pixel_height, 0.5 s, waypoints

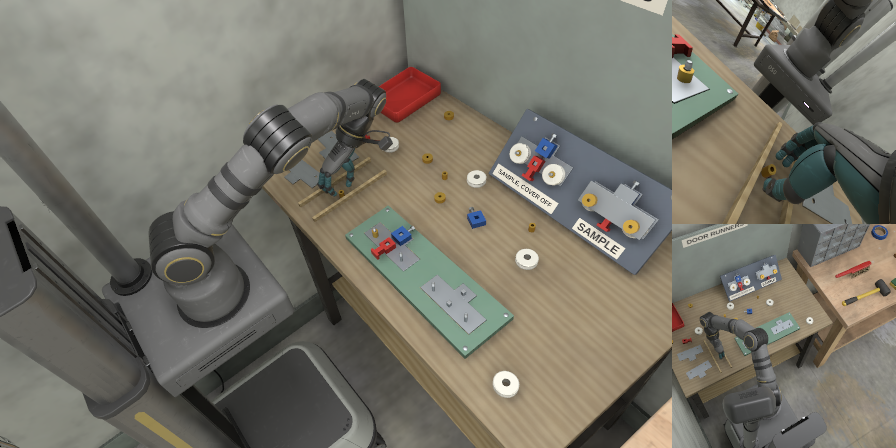R -139 862 804, 0 100 0, -88 0 -48, 27, tips 13 20 104, 18 59 106, 3 59 106. Base. Camera 891, -13 77 62, 99 17 0

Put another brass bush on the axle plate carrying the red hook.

R341190016500500500501t500500500i500500499m500500500 B500500500
